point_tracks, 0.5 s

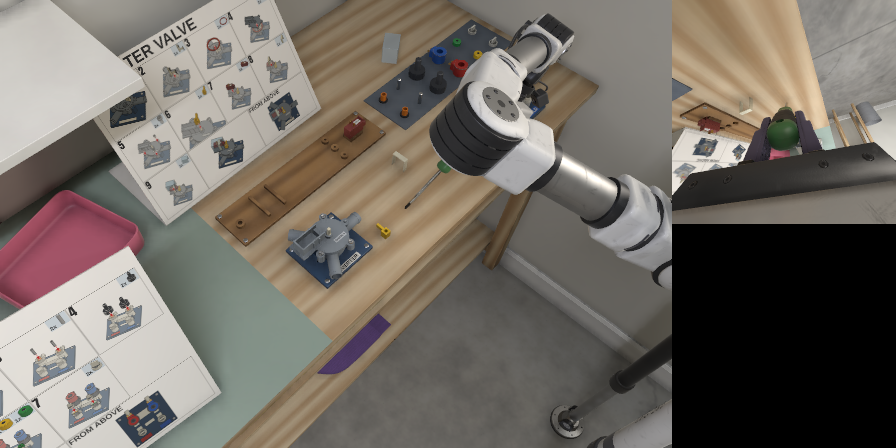R 237 -145 1068, -50 70 51, 52 71 -47, 32. Base. Camera 931, 0 -55 -84
0: (505.8, 90.4, 1.007)
1: (455.0, 134.9, 1.081)
2: (472.6, 153.1, 1.056)
base: (0.000, 0.000, 0.000)

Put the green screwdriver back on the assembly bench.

0: (512.8, 109.8, 1.075)
1: (465.4, 151.0, 1.148)
2: (481.0, 167.3, 1.125)
